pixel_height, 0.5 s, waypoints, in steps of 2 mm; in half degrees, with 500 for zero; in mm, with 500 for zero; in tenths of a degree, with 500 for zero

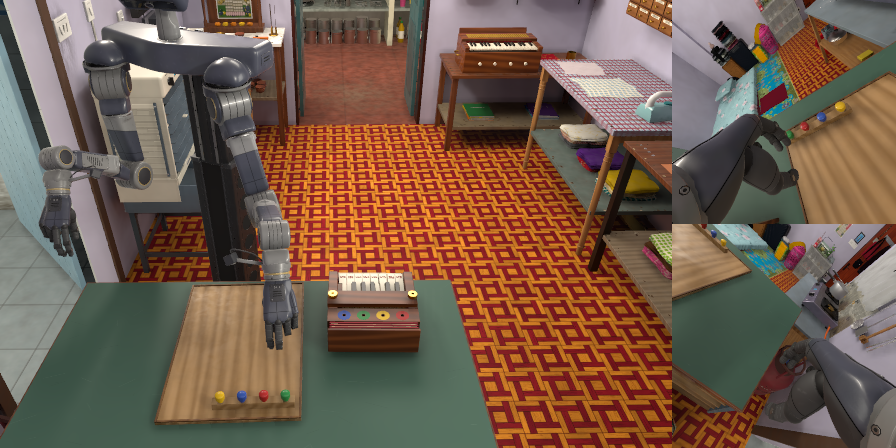R -737 892 1211, 0 100 0, 11 0 -99, 64, tips 15 7 125, 24 86 125, 6 86 125, -10 40 66, -22 39 59. L -145 926 894, -1 100 1, -14 -1 99, 36, tips 15 -21 124, 24 -72 126, 6 -72 125, -10 -40 66, -21 -39 59. Base. Camera 1890, 0 56 83, 100 0 0

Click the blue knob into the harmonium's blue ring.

R070243499500500500501t500500500i500500500m500500500r500500500l500500500 L239380459499502500500t500499500i500501500m501501500r500500500l499500499 B500500500
